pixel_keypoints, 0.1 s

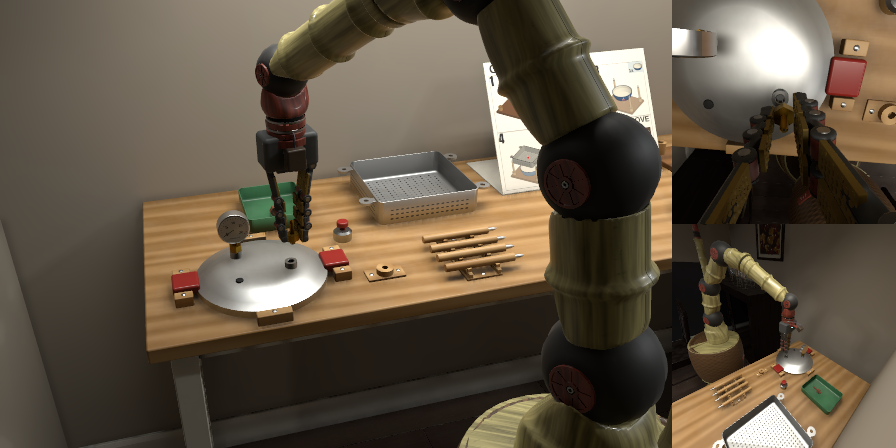R -76 8 1146, 2 88 48, 92 -20 34, 19. Base. Camera 664, -2 -88 -48

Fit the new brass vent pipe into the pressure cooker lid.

R450412500445511501461505499 B500500500
